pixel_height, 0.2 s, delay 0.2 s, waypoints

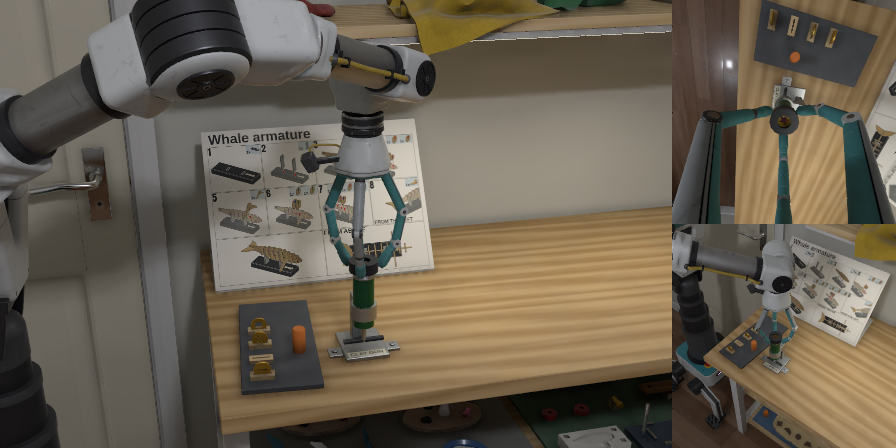R 34 486 1066, 0 100 0, 14 0 99, 43, tips 0 -27 199, 24 15 199, -26 14 199. Camera 639, 0 37 93, 100 1 0

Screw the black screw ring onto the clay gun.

R362262152500388500511t500494500i505502500m496503500
